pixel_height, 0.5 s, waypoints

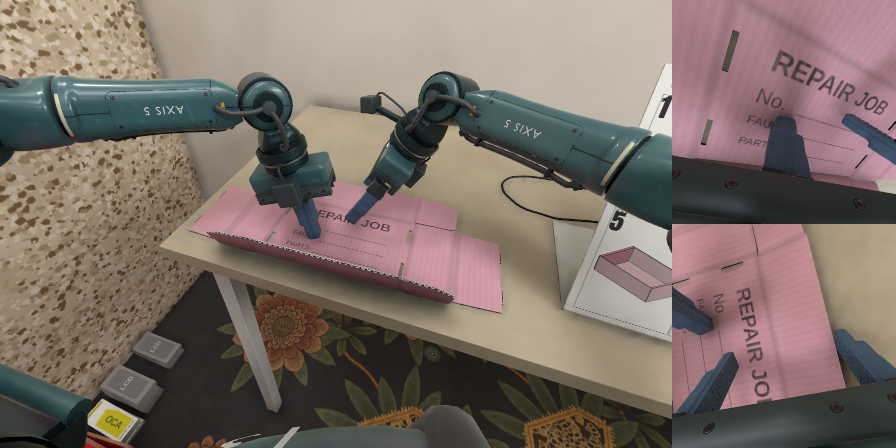R 47 341 445, -48 87 14, 34 4 94, 102. L -37 355 377, 25 96 -9, 96 -26 -11, 0. Base. Head 17 42. Camera 370, 0 67 74, 100 0 0

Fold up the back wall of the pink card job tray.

R359190053496499501498 L313236000500500501501 B500500500
